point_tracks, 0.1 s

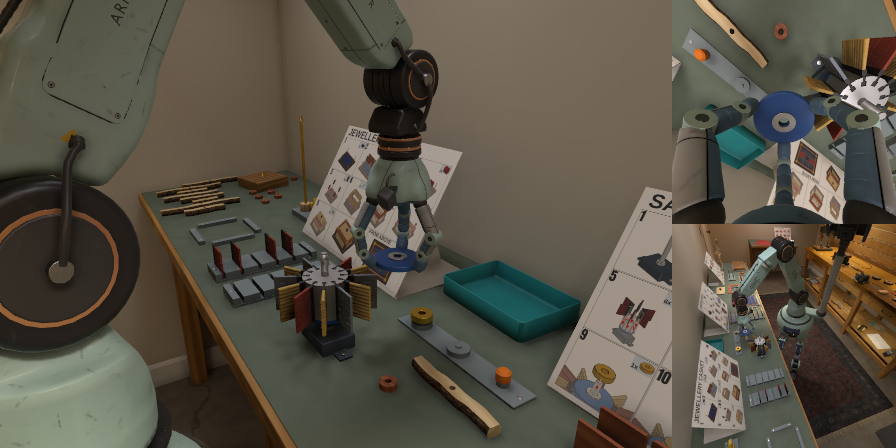R 91 46 716, 3 94 35, -69 -23 69, 64, tips 0 -40 146, 34 20 146, -35 20 146. Base. Camera 455, -3 -94 -34
0: (397.8, 175.5, 0.674)
1: (419.2, 262.1, 0.687)
2: (375.4, 246.4, 0.745)
3: (0.000, -0.040, 0.146)
4: (0.034, 0.020, 0.146)
5: (-0.035, 0.020, 0.146)
base: (0.000, 0.000, 0.000)

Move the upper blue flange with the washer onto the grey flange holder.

0: (433.0, 203.7, 0.677)
1: (446.3, 289.4, 0.690)
2: (415.6, 271.8, 0.746)
3: (0.000, -0.023, 0.142)
4: (0.014, 0.008, 0.140)
5: (-0.014, 0.007, 0.139)
